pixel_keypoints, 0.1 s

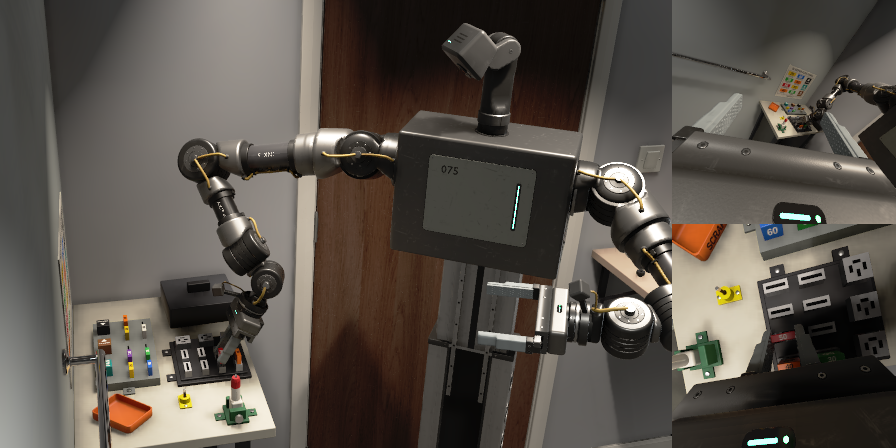R -261 296 1910, -52 83 21, -28 -40 87, 30. L 246 142 1334, -96 -9 26, 26 -58 78, 110. Base. Camera 1108, 5 -91 -40

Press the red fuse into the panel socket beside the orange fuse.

R411635503386702510384694496 L729644500
